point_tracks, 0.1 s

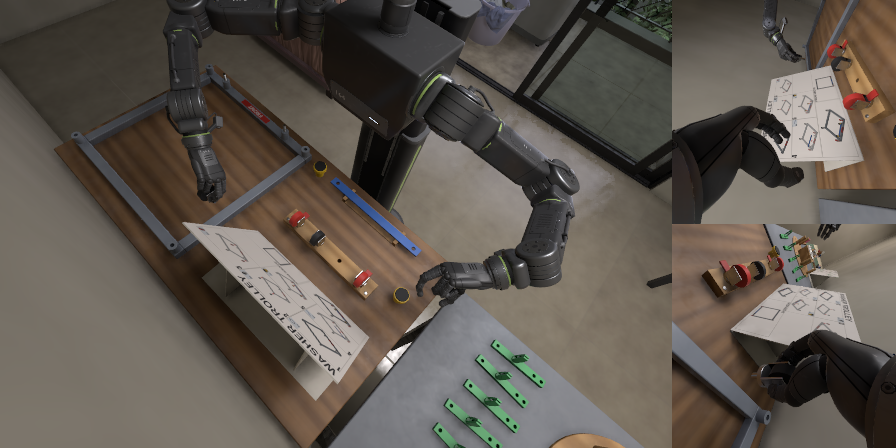R -308 -78 813, -37 66 65, 70 66 -28, 22, tips 13 21 104, 20 56 105, 5 56 105, -8 35 47, -18 36 42. L 196 147 675, -52 74 43, 85 49 18, 43, tips 13 -12 104, 20 -67 105, 5 -67 105, -8 -34 55, -18 -33 51. Base. Camera 1671, 8 -45 -89
0: (215.8, 152.0, 0.735)
1: (204.1, 185.9, 0.819)
2: (214.3, 196.8, 0.807)
3: (0.013, 0.021, 0.104)
4: (0.020, 0.056, 0.105)
5: (0.005, 0.056, 0.105)
6: (-0.008, 0.035, 0.047)
7: (-0.018, 0.036, 0.042)
10: (472.5, 253.9, 0.623)
11: (443.7, 302.1, 0.680)
12: (419.0, 288.1, 0.669)
13: (0.013, -0.012, 0.104)
14: (0.020, -0.067, 0.105)
15: (0.005, -0.067, 0.105)
16: (-0.008, -0.034, 0.055)
17: (-0.018, -0.033, 0.051)
base: (0.000, 0.000, 0.000)

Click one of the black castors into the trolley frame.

0: (185.7, 168.3, 0.710)
1: (178.5, 203.5, 0.792)
2: (185.0, 210.9, 0.784)
3: (0.014, 0.037, 0.100)
4: (0.019, 0.047, 0.103)
5: (0.005, 0.049, 0.102)
7: (-0.018, 0.035, 0.043)
10: (472.3, 254.5, 0.623)
11: (443.7, 302.6, 0.680)
12: (418.8, 288.6, 0.669)
15: (0.005, -0.068, 0.105)
